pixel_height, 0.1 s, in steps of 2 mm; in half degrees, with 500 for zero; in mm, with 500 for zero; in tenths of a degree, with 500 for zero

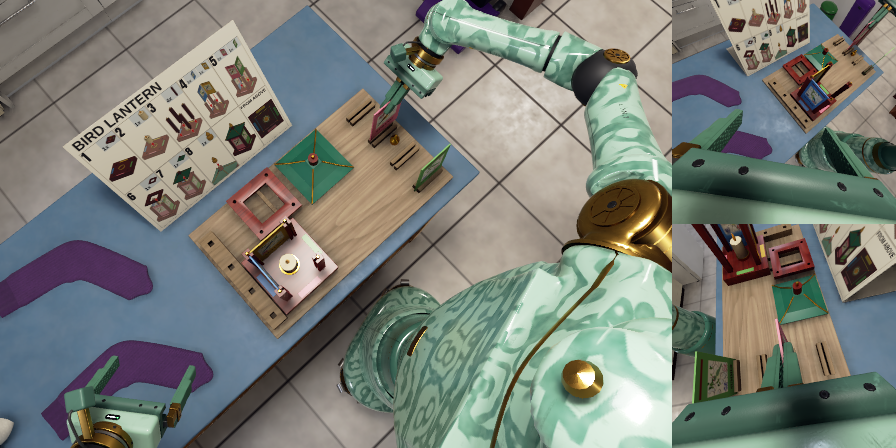R 113 901 467, -47 77 -43, -67 0 74, 2. L -283 721 -67, 8 78 63, 99 0 -12, 110. Base. Camera 1938, 0 98 22, 100 0 0

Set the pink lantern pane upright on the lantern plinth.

R383107538500500500498 L150370608 B500500500
